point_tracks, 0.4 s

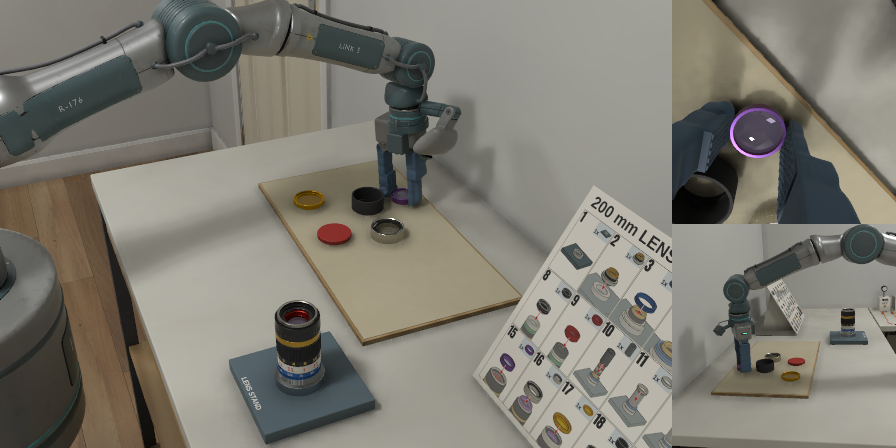R 138 -51 1455, 9 88 46, 78 22 -59, 42. Base. Camera 757, 0 -85 -53
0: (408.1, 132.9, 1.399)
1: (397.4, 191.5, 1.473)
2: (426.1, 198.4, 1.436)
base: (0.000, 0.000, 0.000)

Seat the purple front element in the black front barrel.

0: (407.2, 102.1, 1.353)
1: (399.3, 164.8, 1.423)
2: (422.7, 169.9, 1.394)
